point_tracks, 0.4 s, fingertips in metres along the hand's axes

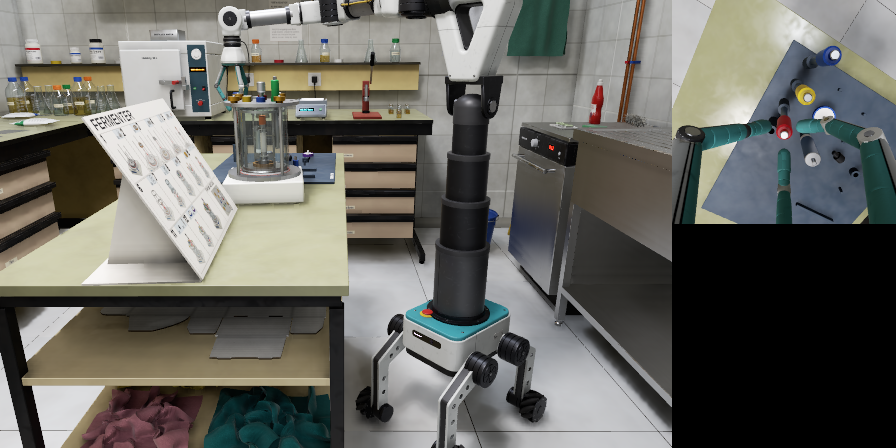R -352 -410 1776, 1 95 30, 100 -1 -1, 33, tips 0 -23 199, 19 11 199, -20 11 199. Base. Camera 1157, 0 -95 -30
0: (233.2, 71.5, 1.740)
1: (228.1, 107.0, 1.776)
2: (243.0, 106.9, 1.776)
3 thumb: (0.000, -0.023, 0.199)
4 index: (0.019, 0.011, 0.199)
5 middle: (-0.020, 0.011, 0.199)
base: (0.000, 0.000, 0.000)

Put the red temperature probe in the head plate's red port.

0: (233.7, 81.0, 1.750)
1: (228.6, 116.1, 1.786)
2: (243.3, 116.0, 1.786)
5 middle: (-0.019, 0.011, 0.199)
